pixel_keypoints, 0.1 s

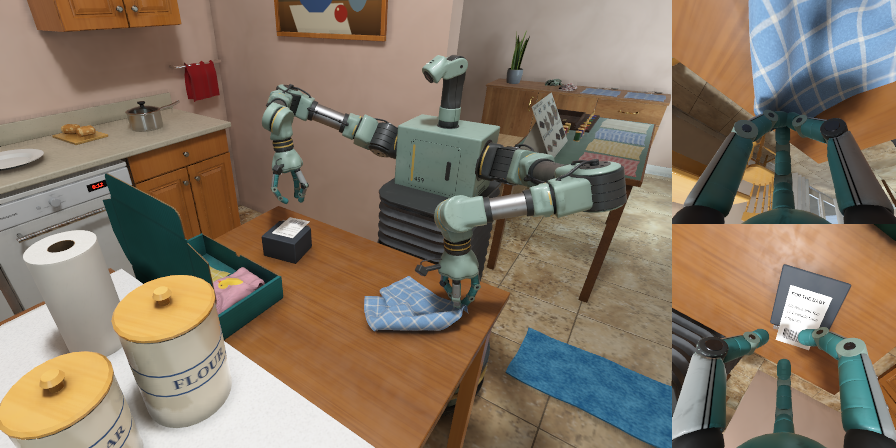R -129 -82 1212, 15 91 39, -76 -15 64, 39, tips 0 -28 146, 23 14 146, -24 14 146. L 304 192 965, 17 89 42, -60 -24 76, 0, tips 0 9 145, 5 2 146, -7 -6 147. Base. Camera 710, -1 -87 -50

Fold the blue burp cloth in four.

R459406486470464489462460486t500508498i490494497m510494497 L621553499612607515632622485t500473481i465515466m535522466 B500500500
